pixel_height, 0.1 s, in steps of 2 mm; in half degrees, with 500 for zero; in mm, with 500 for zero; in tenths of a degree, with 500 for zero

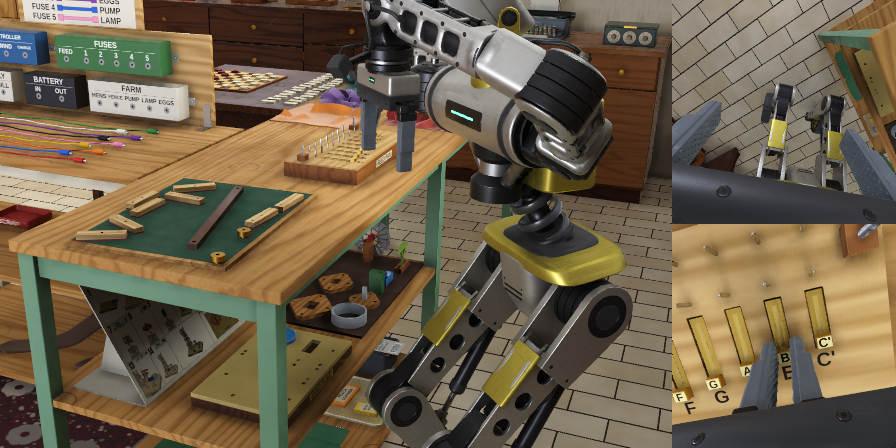R 94 555 2163, -19 98 8, 40 0 92, 13. L 74 331 1181, 0 100 0, -38 0 93, 110. Base. Camera 1371, 0 35 94, 100 -1 0

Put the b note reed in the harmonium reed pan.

R369133408500500500515 L385151520 B500500500
